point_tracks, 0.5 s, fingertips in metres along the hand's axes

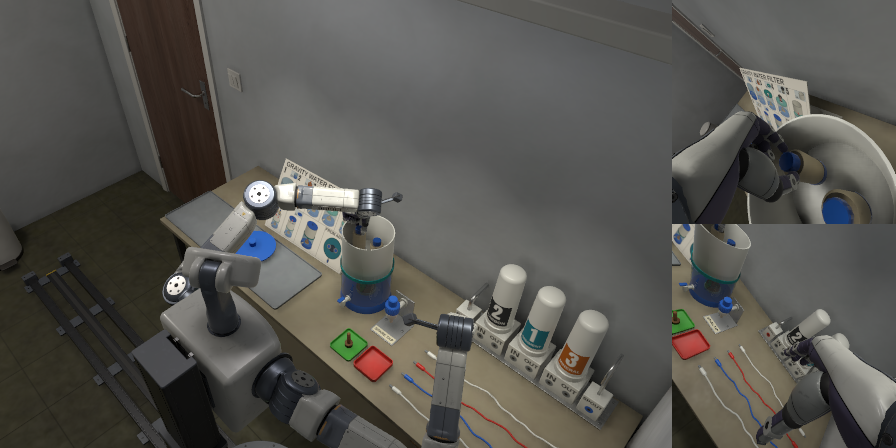R 275 301 1326, 1 74 67, 37 -63 69, 96, tips 15 -12 123, 21 106 124, 4 106 125, -13 107 122, -28 104 102. L 80 11 1791, 1 74 67, 36 63 -69, 17, tips 15 -24 124, 15 -70 125, 6 -43 74, -10 -40 66, -22 -39 59. Base. Camera 1519, -1 -74 -67
0: (453.1, 314.6, 1.245)
1: (440.8, 364.0, 1.286)
2: (451.6, 327.3, 1.365)
3 thumb: (0.015, -0.012, 0.123)
4 index: (0.021, 0.106, 0.124)
5 middle: (0.004, 0.106, 0.125)
6 ring: (-0.013, 0.107, 0.122)
7 little: (-0.028, 0.104, 0.102)
10: (359.5, 198.5, 1.710)
11: (361.1, 229.8, 1.778)
12: (356.8, 222.8, 1.804)
13 thumb: (0.015, -0.024, 0.124)
14 index: (0.015, -0.070, 0.125)
15 middle: (0.006, -0.043, 0.074)
16 ring: (-0.010, -0.040, 0.066)
17 little: (-0.022, -0.039, 0.059)
base: (0.000, 0.000, 0.000)

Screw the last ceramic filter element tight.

0: (453.0, 314.5, 1.245)
1: (440.7, 364.0, 1.286)
2: (451.5, 327.2, 1.366)
10: (359.3, 199.9, 1.712)
11: (361.5, 230.1, 1.783)
12: (355.9, 224.9, 1.803)
13 thumb: (0.015, -0.029, 0.124)
14 index: (0.015, -0.065, 0.124)
17 little: (-0.021, -0.039, 0.059)
